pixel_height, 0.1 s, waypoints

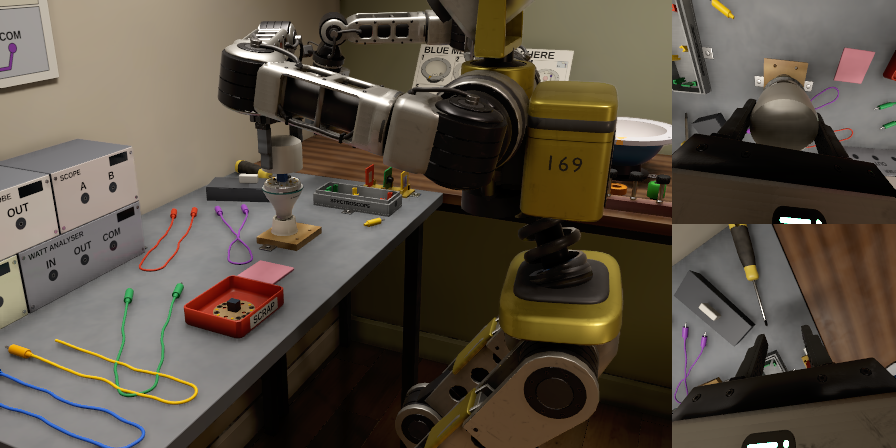R -45 342 1535, -18 97 15, 65 1 76, 48. L -104 337 1209, 0 100 0, -56 0 -83, 75. Base. Camera 496, 0 36 93, 100 1 0

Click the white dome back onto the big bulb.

R317119154 L281156159501501500490 B500500500
